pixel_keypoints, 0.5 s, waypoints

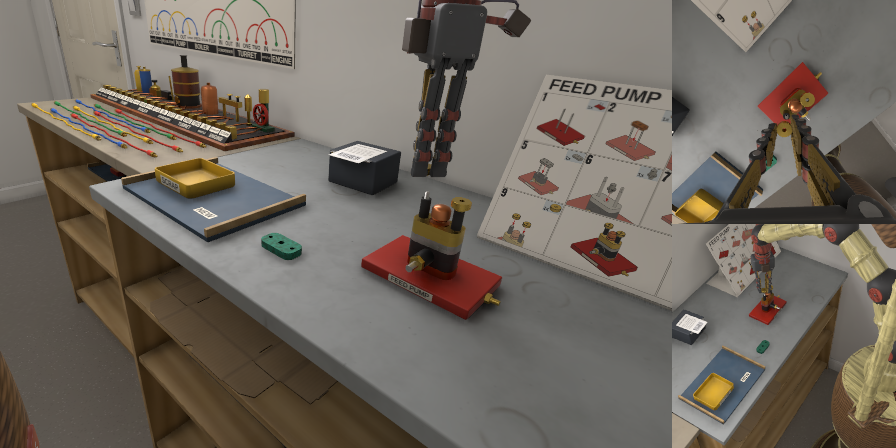R 119 -88 547, -6 89 45, 13 45 -88, 22. Camera 1194, 6 -89 -45

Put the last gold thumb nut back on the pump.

R609272507589411487598418525
